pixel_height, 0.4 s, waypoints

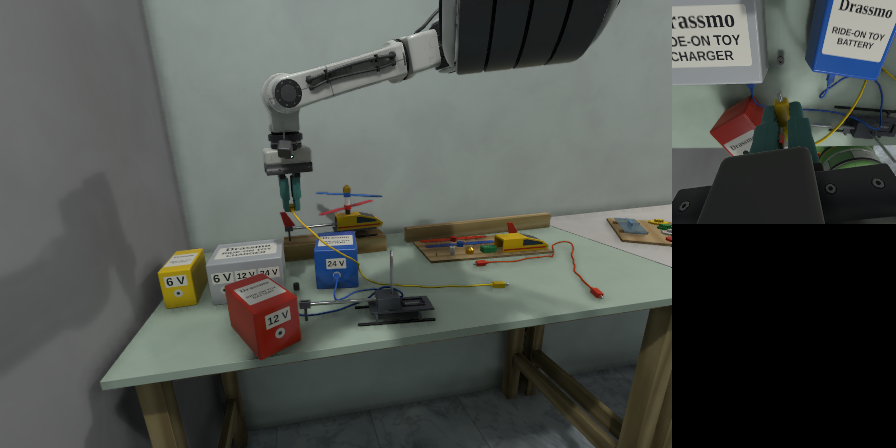R -107 145 684, -3 100 8, 95 0 30, 12. Base. Camera 369, -2 28 96, 100 6 0

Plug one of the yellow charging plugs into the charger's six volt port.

R253237163495513499488 B500500500
